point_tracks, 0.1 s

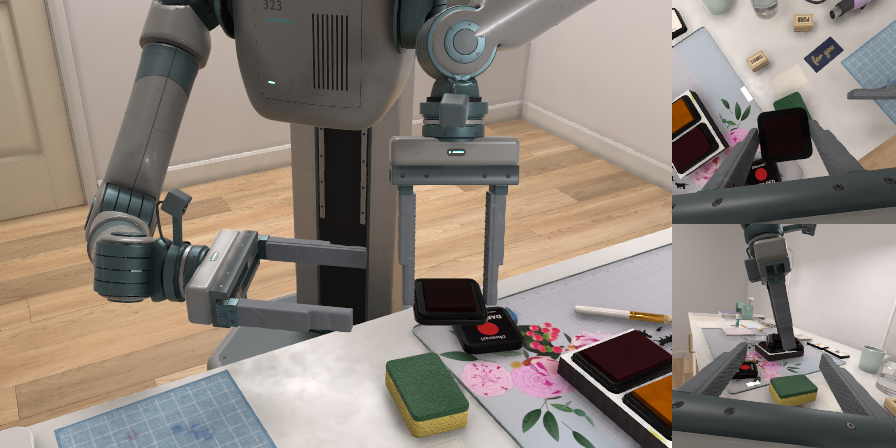R 14 69 776, 99 8 -14, -16 49 -86, 110. L 121 73 757, 0 99 17, -100 0 1, 76. Camera 565, 0 -87 -49
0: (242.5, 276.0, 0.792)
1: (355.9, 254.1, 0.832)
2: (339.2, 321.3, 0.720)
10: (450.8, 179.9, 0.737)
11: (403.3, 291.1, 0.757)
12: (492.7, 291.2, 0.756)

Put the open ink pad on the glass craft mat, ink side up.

0: (195.6, 261.2, 0.791)
1: (311.1, 239.6, 0.831)
2: (288.1, 304.3, 0.719)
10: (499.5, 207.6, 0.740)
11: (462.6, 321.0, 0.755)
12: (539.0, 313.6, 0.766)
